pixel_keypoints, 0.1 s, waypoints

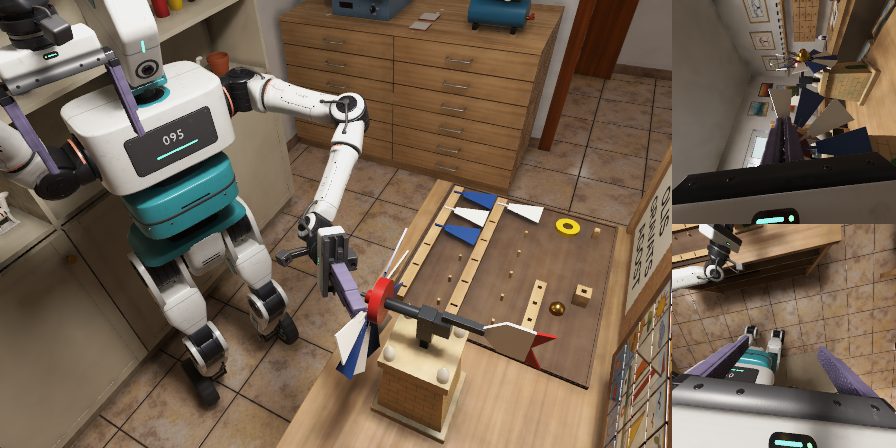R -379 -124 708, 8 72 69, -75 50 -44, 128. L 35 140 733, 30 49 -82, -3 86 50, 4. Base. Camera 888, -8 -72 -69

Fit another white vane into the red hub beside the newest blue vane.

R223274500 L498564499520637501522616497 B500500500
